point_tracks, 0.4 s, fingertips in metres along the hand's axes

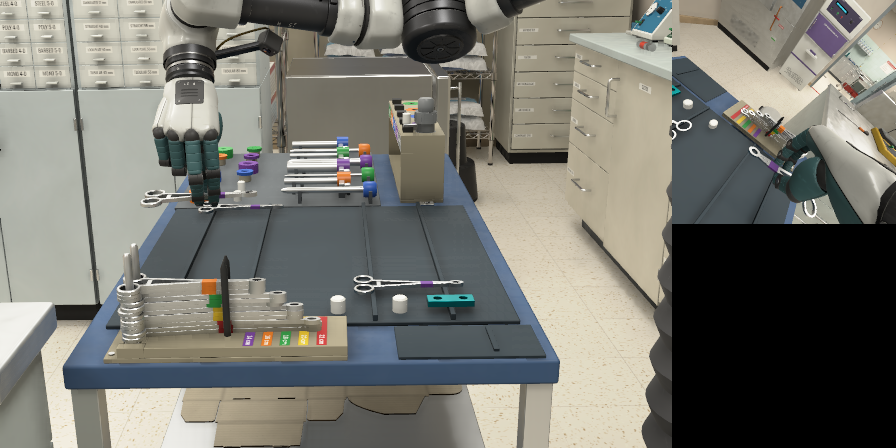R -158 -39 1049, 2 95 31, 8 30 -95, 6, tips 15 36 124, 24 56 126, 6 57 126, -10 42 56, -22 42 51. Base. Camera 426, -1 -95 -31
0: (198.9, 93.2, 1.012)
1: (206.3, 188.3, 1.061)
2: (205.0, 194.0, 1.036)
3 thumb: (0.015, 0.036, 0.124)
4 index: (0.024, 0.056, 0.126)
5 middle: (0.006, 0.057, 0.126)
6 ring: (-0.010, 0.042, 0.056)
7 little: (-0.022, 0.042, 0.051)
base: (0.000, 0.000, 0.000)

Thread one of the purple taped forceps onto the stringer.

0: (186.1, 98.5, 0.925)
1: (195.2, 202.5, 0.971)
2: (193.4, 207.6, 0.952)
3 thumb: (0.017, 0.053, 0.119)
4 index: (0.022, 0.048, 0.123)
5 middle: (0.006, 0.049, 0.122)
6 ring: (-0.010, 0.042, 0.057)
7 little: (-0.021, 0.042, 0.051)
